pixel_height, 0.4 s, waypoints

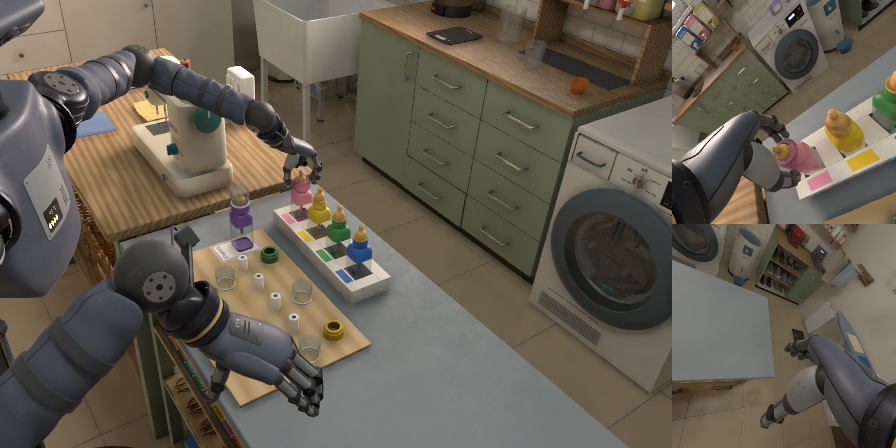R -65 608 514, 0 100 0, 100 0 6, 96, tips 15 -12 123, 21 106 124, 4 106 125, -13 107 122, -28 104 102. L -56 843 1395, 0 100 -1, -84 -1 -55, 53, tips 15 -13 125, 24 -80 125, 6 -81 126, -10 -40 66, -21 -39 59. Base. Camera 987, 2 57 82, 100 -4 0

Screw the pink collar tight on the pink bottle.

R261392378 L301180144501406500501t500500500i500500500m500500500r500501499l501500499 B499500500
